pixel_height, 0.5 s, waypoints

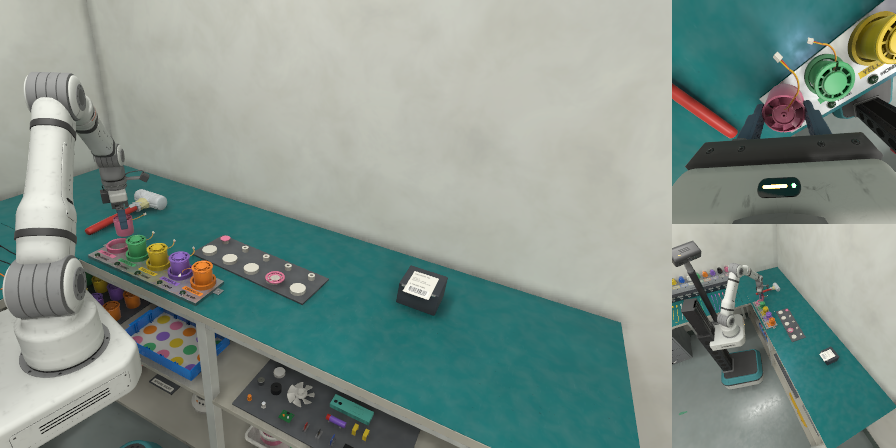R -643 701 1197, 1 100 1, 50 0 -86, 54. Base. Camera 807, 3 48 87, 100 -7 0

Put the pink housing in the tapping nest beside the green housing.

R114225093500500500494 B500500500
